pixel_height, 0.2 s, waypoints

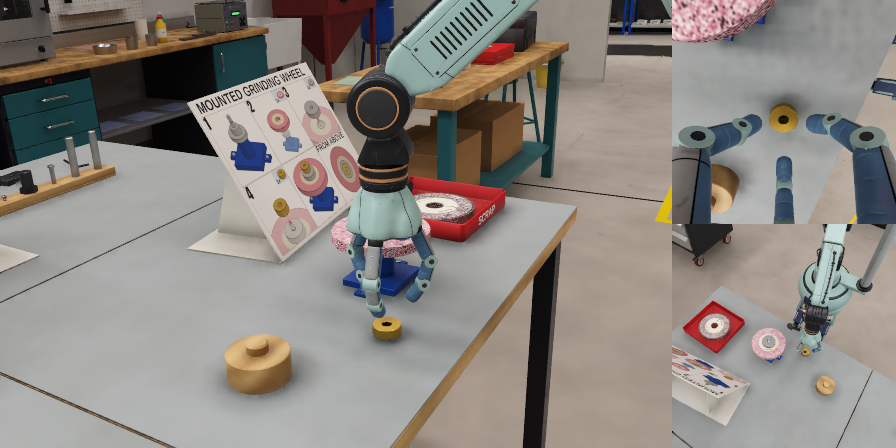R 46 414 795, 0 100 0, 63 0 -77, 51, tips 0 -34 147, 29 17 146, -29 17 146. Base. Camera 476, -2 37 93, 100 5 0

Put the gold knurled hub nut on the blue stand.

R386308041500500500501t500500500i501500501m500500500 B500500500
